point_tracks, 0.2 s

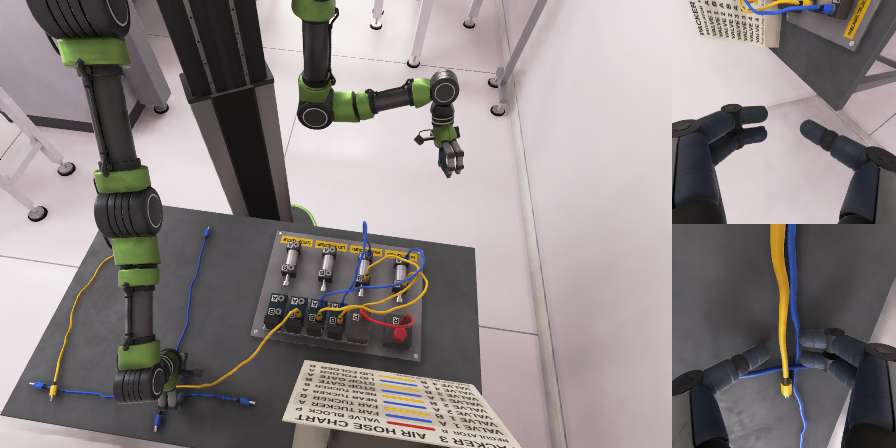R -399 421 976, -3 68 73, -1 73 -69, 28, tips 0 -23 129, 12 22 131, -12 22 130. L 319 -132 1050, 17 98 -3, 0 3 100, 31, tips 0 24 129, 12 -24 130, -12 -24 130. Base. Camera 1073, 2 -51 -86
0: (165.6, 368.0, 0.888)
1: (182.3, 377.7, 0.992)
2: (176.8, 396.7, 0.959)
3: (0.000, -0.023, 0.129)
4: (0.012, 0.022, 0.131)
5: (-0.012, 0.022, 0.130)
10: (442.7, 132.7, 1.053)
11: (448.0, 176.5, 1.075)
12: (453.5, 173.7, 1.024)
13: (0.000, 0.024, 0.129)
14: (0.012, -0.024, 0.130)
15: (-0.012, -0.024, 0.130)
base: (0.000, 0.000, 0.000)

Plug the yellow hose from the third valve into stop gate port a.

0: (165.8, 368.2, 0.889)
1: (182.0, 379.3, 0.990)
2: (177.5, 395.2, 0.963)
3: (0.000, -0.018, 0.129)
4: (0.012, 0.017, 0.131)
5: (-0.012, 0.017, 0.130)
10: (442.7, 132.7, 1.053)
11: (447.9, 176.6, 1.075)
12: (453.5, 173.7, 1.024)
13: (0.000, 0.024, 0.130)
